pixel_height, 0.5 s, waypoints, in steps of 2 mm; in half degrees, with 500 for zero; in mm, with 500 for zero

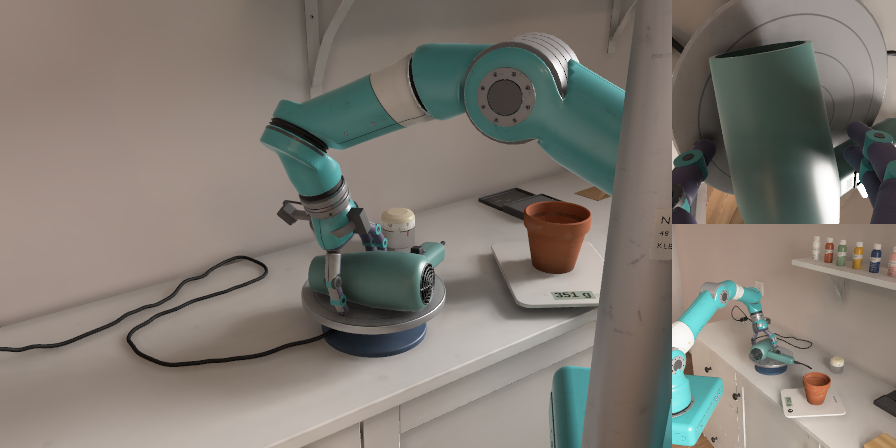R 14 401 779, 29 93 24, 47 -36 81, 92, tips 0 -56 122, 10 50 123, -10 50 123. Camera 1317, -2 38 92, 100 5 0

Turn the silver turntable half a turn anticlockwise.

R369279455498446499495t500505500i500500500m500500500
